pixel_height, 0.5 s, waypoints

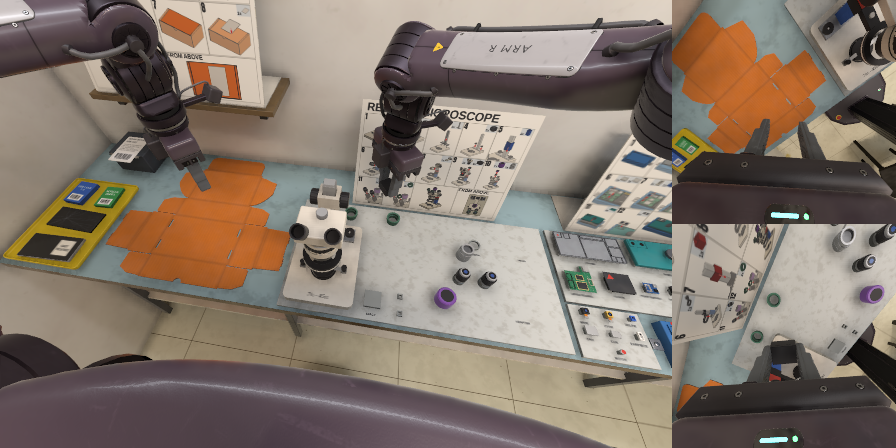R 118 459 425, 0 100 0, 39 0 -92, 33. L -275 406 397, 1 100 0, 58 -1 -82, 40. Base. Camera 670, 0 82 57, 100 0 0

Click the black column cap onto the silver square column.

R345168267500415501489 L199176264500500500500 B500500500
